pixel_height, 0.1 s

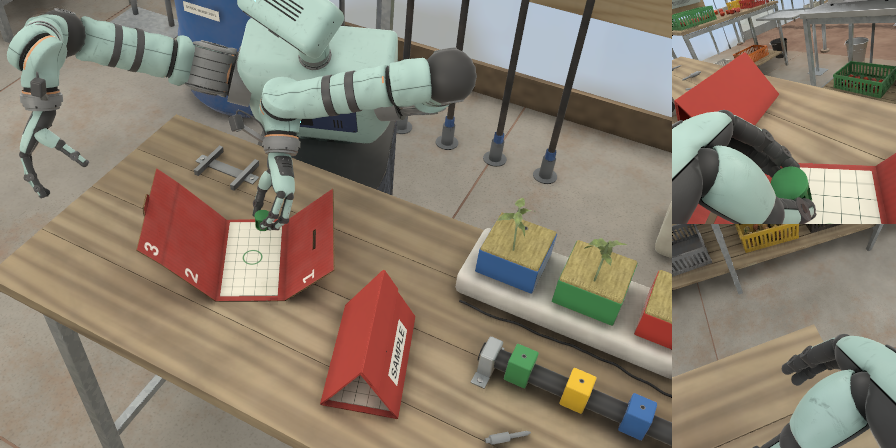R -460 840 944, 58 71 -40, -81 54 -22, 80, tips 12 -6 104, 18 86 105, 3 86 105. L -129 922 928, -45 84 -30, -54 0 84, 22, tips 12 -22 105, 18 -55 105, 4 -57 105. Base. Camera 1027, 0 71 70, 100 0 0

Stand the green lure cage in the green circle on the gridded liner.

R061175187500500500501t500500500i500500500m500500500 L252232068500503500485t500491498i500505499m499504499 B500500500
